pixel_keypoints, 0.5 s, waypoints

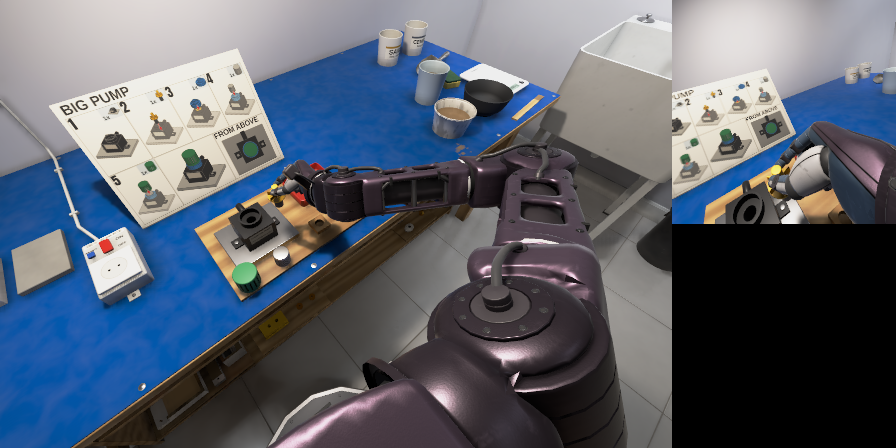R -119 -75 576, -79 28 54, 13 -79 60, 3, tips 12 27 105, 14 48 106, 5 37 55, -8 33 50, -18 33 45. Base. Camera 580, 0 -60 -80

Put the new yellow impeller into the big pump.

R450415517407460505409451499t502511497i501490496m500501498r500501498l500501498 B500500500
